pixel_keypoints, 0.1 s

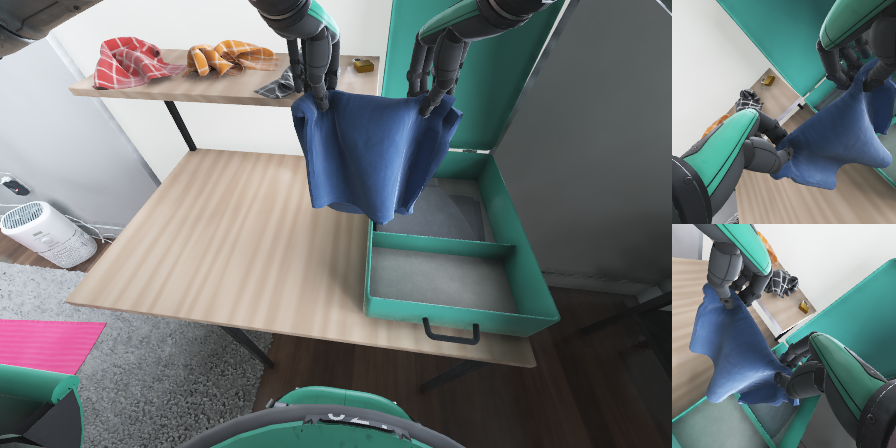R 128 -171 370, 0 62 79, -29 -75 59, 4, tips 17 41 123, 21 61 126, 4 59 125, -13 55 122, -28 55 109. L -20 -187 388, 1 62 79, -29 75 -59, 2, tips 17 -43 122, 21 -61 126, 5 -59 125, -13 -55 122, -27 -55 109. Base. Head 7 46. Camera 575, -1 -63 -78

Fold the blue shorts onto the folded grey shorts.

R616160499590327503583318496t502525488i499483494m500492497r500499499 L480163502484320505487313498t501478489i499518493m500509496r500501500 B500500500 E499500
